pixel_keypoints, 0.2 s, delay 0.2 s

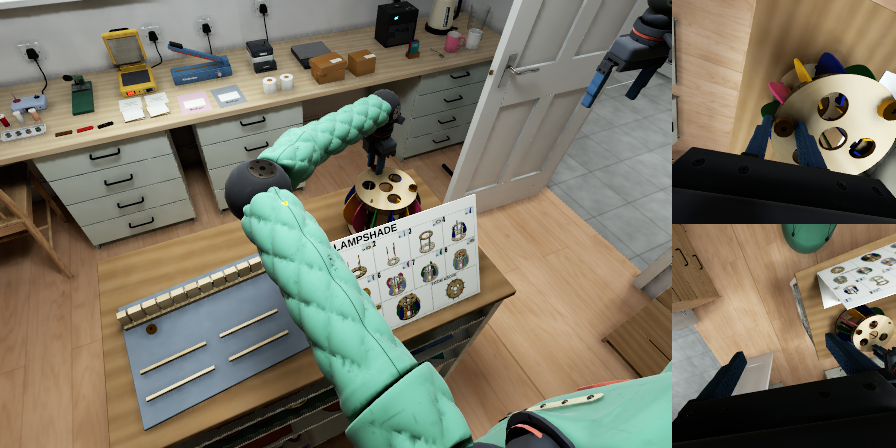R 588 -272 829, -3 65 76, -95 21 -23, 110. L 119 -175 1185, -4 65 76, 50 67 -55, 33. Base. Camera 970, 3 -65 -76

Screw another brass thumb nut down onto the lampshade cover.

R808225500795303500748316500 L542365500542417505535409494 B500500500
